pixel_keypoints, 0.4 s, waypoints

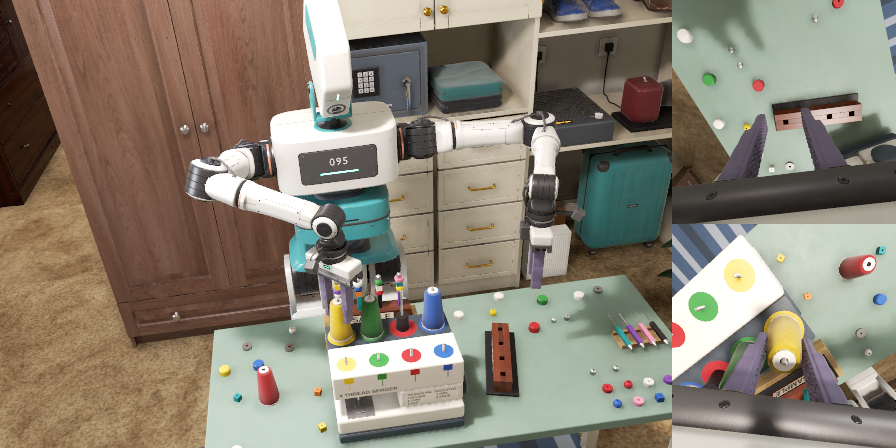R 7 211 1548, 9 84 54, -77 -29 57, 44. L 500 133 1646, 9 84 53, -16 54 -83, 46. Base. Camera 1270, -9 -84 -54

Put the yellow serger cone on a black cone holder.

R498574502515643500490626504 L700518500698589500695566500
